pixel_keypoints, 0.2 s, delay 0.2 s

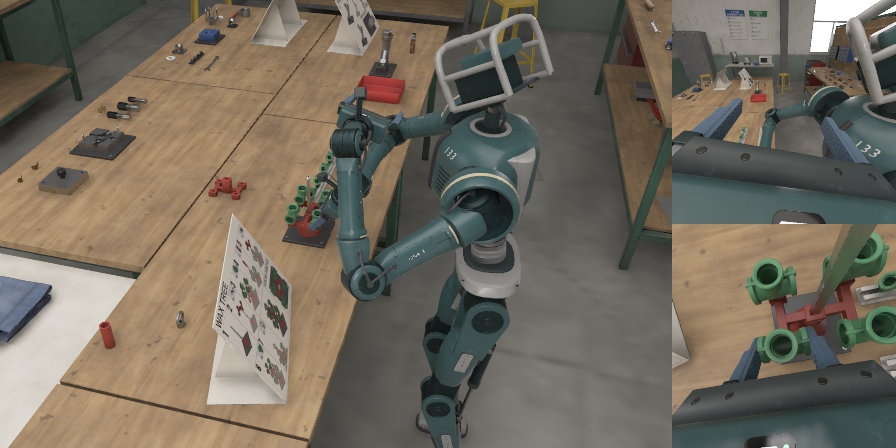R -61 -13 2003, -59 50 63, 26 -63 73, 58. L 95 -276 1536, 34 -50 80, 91 39 -14, 110. Base. Camera 1283, 1 -80 -60

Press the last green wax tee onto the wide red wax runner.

R499452500476497499482479498 L522355501563341500513311501 B500500500
